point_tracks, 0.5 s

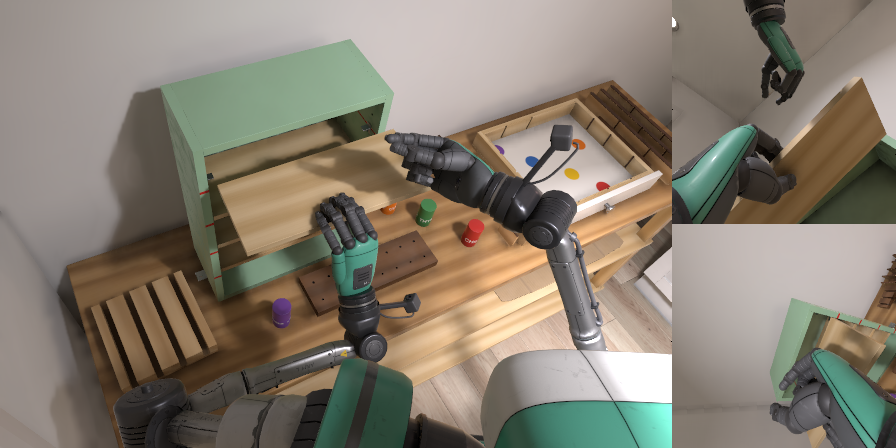R 84 -109 736, -95 -21 -22, -10 -47 87, 9, tips 16 29 125, 15 64 125, 6 43 74, -10 40 66, -22 39 59. L 5 -28 858, -43 -83 37, -27 51 82, 7, tips 16 -36 125, 22 -58 126, 4 -57 125, -13 -53 121, -28 -54 109. Base. Camera 1126, 10 -57 -81
0: (475.0, 163.7, 0.763)
1: (398.6, 147.0, 0.723)
2: (394.2, 139.5, 0.749)
3: (0.016, 0.029, 0.125)
4: (0.015, 0.064, 0.125)
5: (0.006, 0.043, 0.074)
6: (-0.010, 0.040, 0.066)
7: (-0.022, 0.039, 0.059)
10: (372.3, 269.9, 0.814)
11: (335.7, 209.7, 0.869)
12: (340.4, 200.7, 0.847)
13: (0.016, -0.036, 0.125)
14: (0.022, -0.058, 0.126)
15: (0.004, -0.057, 0.125)
16: (-0.013, -0.053, 0.121)
17: (-0.028, -0.054, 0.109)
base: (0.000, 0.000, 0.000)

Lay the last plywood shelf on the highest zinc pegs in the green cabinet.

0: (475.2, 163.8, 0.763)
1: (398.7, 147.1, 0.723)
2: (394.3, 139.6, 0.749)
3: (0.015, 0.030, 0.124)
7: (-0.021, 0.039, 0.059)
10: (370.0, 264.4, 0.823)
11: (332.6, 204.3, 0.873)
12: (336.5, 197.5, 0.857)
13: (0.014, -0.058, 0.116)
14: (0.020, -0.045, 0.121)
15: (0.005, -0.054, 0.124)
16: (-0.012, -0.048, 0.119)
17: (-0.028, -0.053, 0.109)
